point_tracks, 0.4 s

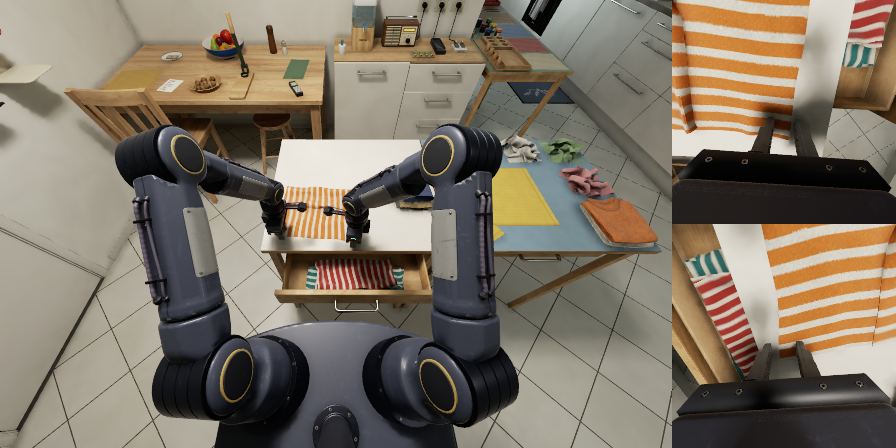R 62 54 853, 0 53 84, 14 -84 53, 34. L -190 29 869, 0 55 84, -5 84 -55, 28. Base. Head 0 56. Camera 1572, 0 -56 -83
0: (354.9, 219.7, 0.752)
1: (351.9, 245.3, 0.839)
2: (353.6, 231.9, 0.867)
10: (274.6, 211.4, 0.769)
11: (280.4, 237.1, 0.856)
12: (282.7, 225.6, 0.882)
base: (0.000, 0.000, 0.000)
head: (-0.001, 0.979)

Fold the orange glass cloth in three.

0: (355.0, 219.8, 0.755)
1: (352.0, 244.8, 0.843)
2: (353.5, 232.9, 0.868)
10: (274.7, 211.9, 0.771)
11: (280.4, 237.5, 0.858)
12: (282.7, 226.0, 0.885)
